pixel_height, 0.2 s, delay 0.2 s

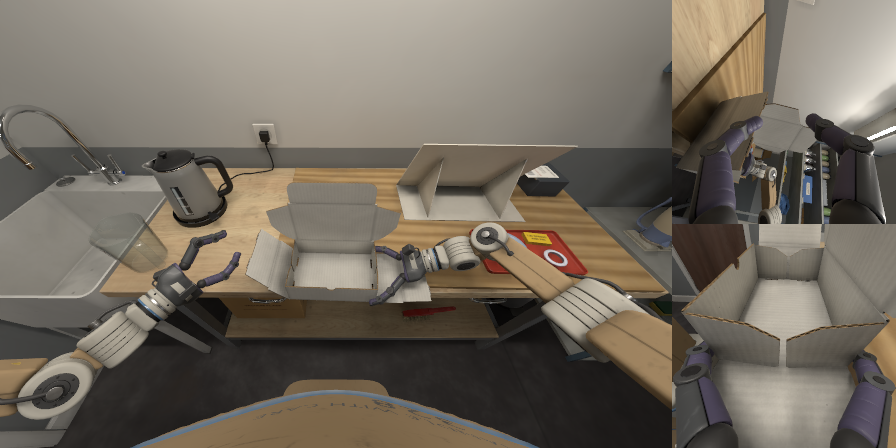R 95 560 314, -90 44 2, 2 0 100, 126, tips 0 -82 140, 0 80 141. L -251 425 307, 53 4 85, -21 -96 18, 50, tips 0 34 146, 0 -33 147. Base. Head 0 48. Camera 594, 0 75 67, 100 0 0

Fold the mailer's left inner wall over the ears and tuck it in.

R369273033500500500500t500523507i500461509 L252261105510482472500t500500500i500500500 B500500500 E501499
